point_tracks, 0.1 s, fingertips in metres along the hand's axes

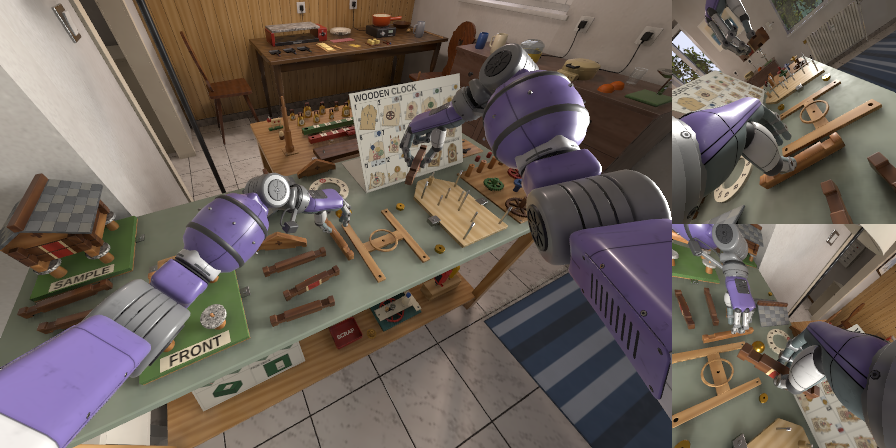R 194 -149 593, 0 67 74, -90 -33 30, 11, tips 15 35 124, 24 60 125, 6 61 125, -11 43 56. L 0 2 659, 21 57 80, -85 51 -14, 28, tips 15 -25 125, 24 -69 126, 6 -68 125, -10 -40 66. Base. Head 0 48. Camera 552, 0 -67 -74
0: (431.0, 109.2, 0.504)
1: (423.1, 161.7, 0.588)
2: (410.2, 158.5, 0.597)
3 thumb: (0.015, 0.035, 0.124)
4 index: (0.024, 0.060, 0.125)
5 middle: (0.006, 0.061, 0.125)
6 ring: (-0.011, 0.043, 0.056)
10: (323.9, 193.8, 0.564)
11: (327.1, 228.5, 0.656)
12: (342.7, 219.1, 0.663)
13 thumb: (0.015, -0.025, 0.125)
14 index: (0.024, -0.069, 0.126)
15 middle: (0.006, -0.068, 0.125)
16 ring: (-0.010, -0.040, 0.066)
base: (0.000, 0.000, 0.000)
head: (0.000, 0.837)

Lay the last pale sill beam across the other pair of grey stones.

0: (431.0, 109.1, 0.504)
1: (420.8, 161.1, 0.590)
2: (412.4, 159.0, 0.596)
3 thumb: (0.018, 0.054, 0.117)
4 index: (0.022, 0.049, 0.122)
5 middle: (0.006, 0.052, 0.121)
6 ring: (-0.010, 0.042, 0.056)
10: (323.7, 200.0, 0.578)
11: (327.0, 232.8, 0.671)
12: (342.1, 223.6, 0.678)
